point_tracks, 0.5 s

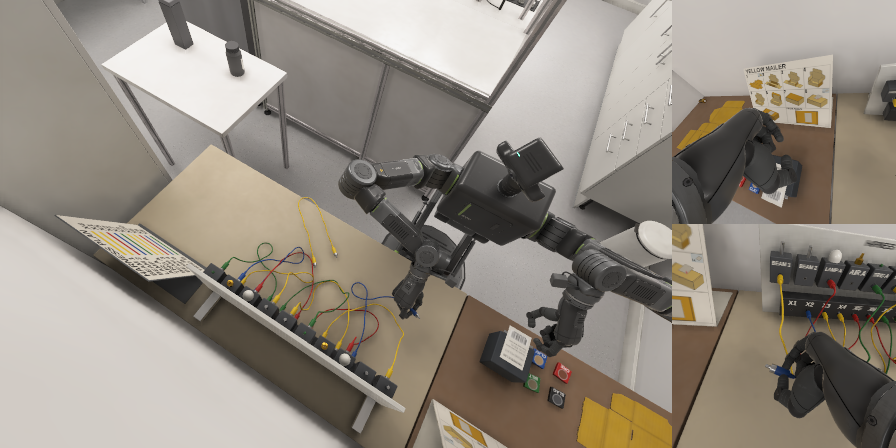R 246 285 1017, 25 70 67, -78 56 -29, 1, tips 17 35 106, 19 57 108, 7 45 63, -10 43 56, -22 42 51. L 491 276 792, -36 43 83, -7 -90 43, 12, tips 17 -28 107, 17 -66 108, 6 -43 74, -10 -40 66, -21 -39 59. Base. Camera 1105, 9 -44 -89
0: (407.6, 290.8, 0.936)
1: (413.4, 309.2, 1.020)
2: (408.7, 313.4, 1.013)
3: (0.017, 0.035, 0.106)
4: (0.019, 0.057, 0.108)
5: (0.007, 0.045, 0.063)
6: (-0.010, 0.043, 0.056)
7: (-0.022, 0.042, 0.051)
10: (577.7, 324.8, 0.693)
11: (527.8, 325.9, 0.799)
12: (532.1, 339.1, 0.785)
13: (0.017, -0.028, 0.107)
14: (0.017, -0.066, 0.108)
15: (0.006, -0.043, 0.074)
16: (-0.010, -0.040, 0.066)
17: (-0.021, -0.039, 0.059)
base: (0.000, 0.000, 0.000)

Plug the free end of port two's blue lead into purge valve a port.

0: (392.5, 285.6, 0.912)
1: (394.9, 308.5, 0.992)
2: (388.9, 310.3, 0.989)
3: (0.020, 0.052, 0.095)
4: (0.022, 0.040, 0.096)
5: (0.007, 0.045, 0.062)
6: (-0.010, 0.042, 0.056)
7: (-0.021, 0.041, 0.051)
10: (577.7, 324.7, 0.693)
11: (527.9, 325.7, 0.799)
12: (532.3, 339.2, 0.785)
15: (0.006, -0.044, 0.073)
16: (-0.010, -0.040, 0.065)
